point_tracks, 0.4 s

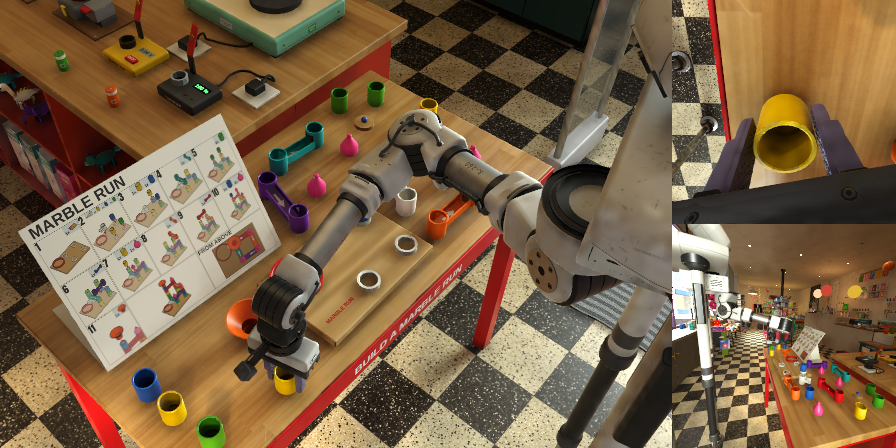R -86 268 1257, 0 67 75, -89 -34 31, 45. Base. Camera 1145, 0 -67 -74
0: (281.7, 339.5, 1.167)
1: (302.0, 384.9, 1.246)
2: (269.5, 369.6, 1.267)
base: (0.000, 0.000, 0.000)

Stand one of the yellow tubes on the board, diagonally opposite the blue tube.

0: (282.7, 335.5, 1.164)
1: (299.5, 379.7, 1.245)
2: (273.9, 367.6, 1.261)
